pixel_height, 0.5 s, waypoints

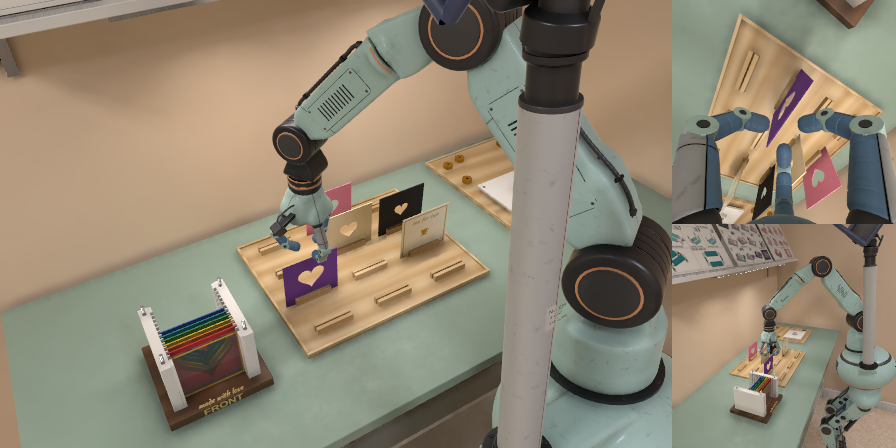R -76 732 839, -1 100 1, -50 -1 87, 35, tips 0 -26 132, 22 12 132, -22 13 133. Base. Camera 876, -2 62 78, 100 4 0

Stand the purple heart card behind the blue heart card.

R308256117500500499487t500507500i494497500m505497500 B500500500
